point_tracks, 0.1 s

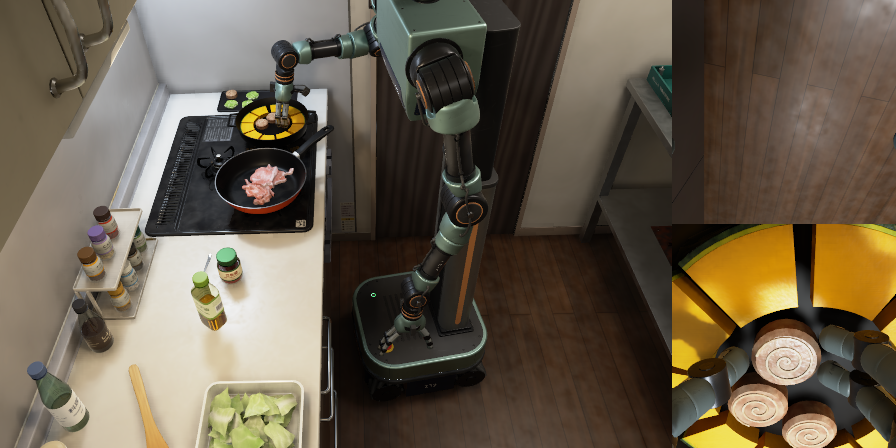R -174 -352 1938, -8 68 73, -9 72 -69, 41, tips 0 -30 145, 12 29 147, -12 28 146. L 208 367 1738, -4 77 64, 99 -6 12, 126, tips 0 75 145, 12 -74 147, -12 -74 147. Base. Camera 2063, -5 -70 -72
0: (283.3, 86.4, 1.851)
1: (284.0, 111.8, 1.959)
2: (281.2, 122.6, 1.918)
3: (0.000, -0.030, 0.145)
4: (0.012, 0.029, 0.147)
5: (-0.012, 0.028, 0.146)
10: (409.3, 319.1, 1.662)
11: (428.4, 343.9, 1.747)
12: (380.6, 348.0, 1.729)
13: (0.000, 0.075, 0.145)
14: (0.012, -0.074, 0.147)
15: (-0.012, -0.074, 0.147)
base: (0.000, 0.000, 0.000)

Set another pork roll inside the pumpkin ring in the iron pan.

0: (282.7, 81.0, 1.837)
1: (283.4, 106.9, 1.946)
2: (280.5, 117.8, 1.903)
3: (0.000, -0.031, 0.146)
10: (409.3, 319.1, 1.662)
11: (428.4, 343.9, 1.747)
12: (380.6, 347.9, 1.729)
